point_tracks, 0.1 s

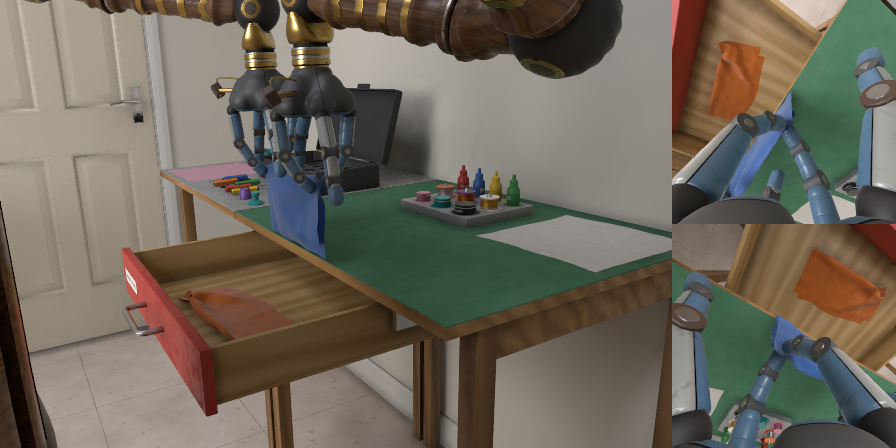R -31 -67 949, 4 96 26, -26 -24 93, 195, tips 0 -120 175, 10 0 178, 0 139 161, -9 0 178. L -130 -110 1126, 4 97 26, -27 -24 93, 195, tips 0 121 175, 10 0 178, 0 -138 162, -9 0 178. Base. Camera 1134, -3 -97 -26
0: (312.4, 105.8, 0.918)
1: (333.3, 194.5, 0.849)
2: (301.9, 170.9, 1.050)
3: (0.000, -0.120, 0.175)
4: (0.010, 0.000, 0.178)
5: (0.000, 0.139, 0.161)
6: (-0.009, 0.000, 0.178)
10: (262.6, 101.4, 1.095)
11: (258.9, 157.6, 1.226)
12: (276.9, 174.4, 1.025)
13: (0.000, 0.121, 0.175)
14: (0.010, 0.000, 0.178)
15: (0.000, -0.138, 0.162)
16: (-0.009, 0.000, 0.178)
base: (0.000, 0.000, 0.000)

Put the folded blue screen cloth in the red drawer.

0: (305.7, 112.1, 0.915)
1: (326.1, 201.5, 0.845)
2: (295.9, 176.7, 1.046)
4: (0.005, 0.000, 0.175)
6: (-0.005, 0.000, 0.176)
10: (256.9, 106.7, 1.091)
11: (253.7, 162.6, 1.222)
12: (270.6, 180.3, 1.021)
14: (0.006, 0.000, 0.176)
15: (0.000, -0.139, 0.161)
16: (-0.006, 0.000, 0.176)
